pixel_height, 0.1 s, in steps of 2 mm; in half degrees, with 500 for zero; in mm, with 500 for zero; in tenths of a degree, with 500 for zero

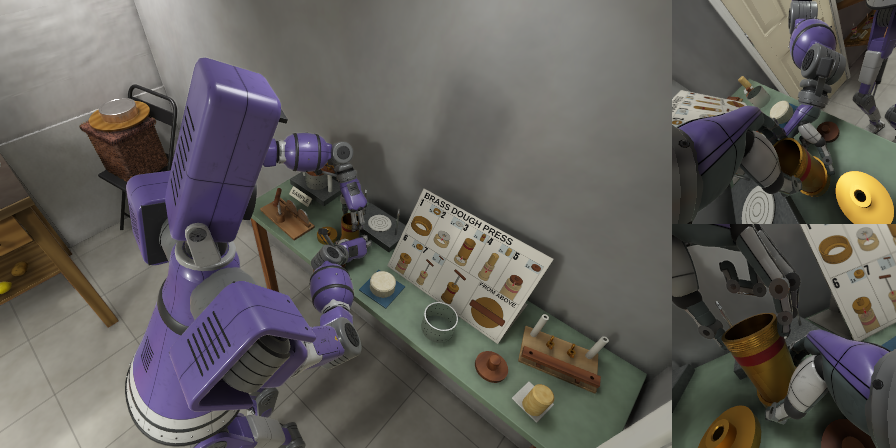R 39 986 895, -11 63 77, 99 0 15, 64, tips 15 5 125, 24 84 126, 7 84 125, -10 43 55. L 38 891 899, 0 100 0, -45 0 89, 54, tips 16 -10 125, 24 -79 126, 6 -79 125, -10 -43 56. Base. Camera 1854, -1 71 70, 100 1 0

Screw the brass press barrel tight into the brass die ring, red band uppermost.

R350240434500500500485t502539493i498480498m499481496r500500500 L350220481501556500485t500478497i499513499m500511498r500500500 B500500500
